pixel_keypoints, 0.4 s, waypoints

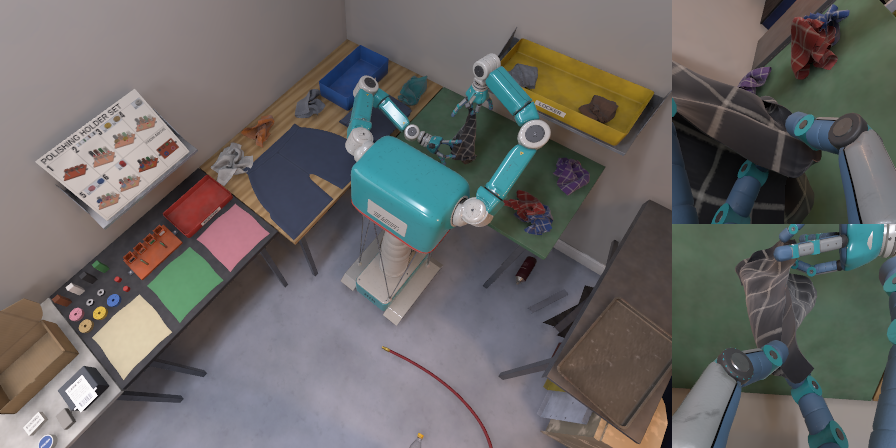R 543 -450 1477, 9 46 89, -16 -87 46, 0, tips 0 -6 124, 75 0 122, 0 6 124, -76 0 122. L 533 -316 1669, 88 47 -11, -48 81 -35, 10, tips 0 11 123, 93 0 111, 0 -13 123, -96 0 109. Base. Camera 2350, -8 -45 -89

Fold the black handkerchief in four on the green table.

R642296500t500515491i500500500m500481488r500500500 L592377501616396502617392500t500492500i503500498m500508500r500500500 B500500500
